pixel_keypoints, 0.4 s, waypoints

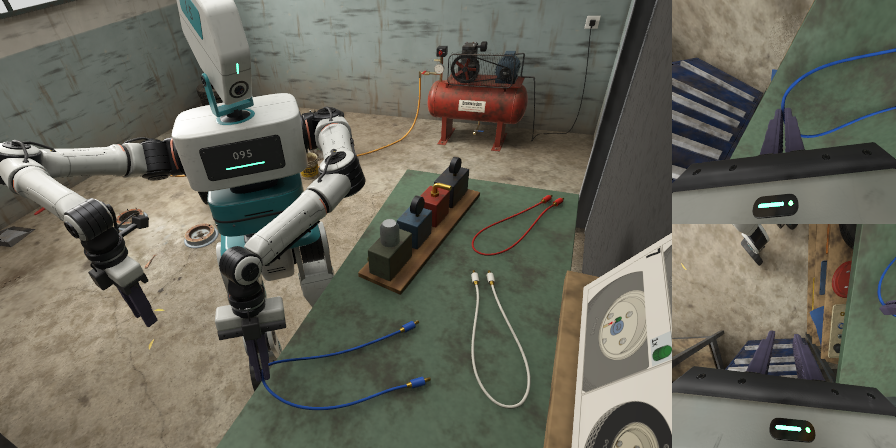R -413 196 909, 11 79 60, 78 31 -55, 34. L -154 311 881, 8 91 42, 98 -15 14, 5. Base. Camera 853, -11 -79 -60

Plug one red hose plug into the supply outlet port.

R286575500 L409684542423746540414748541 B500500500
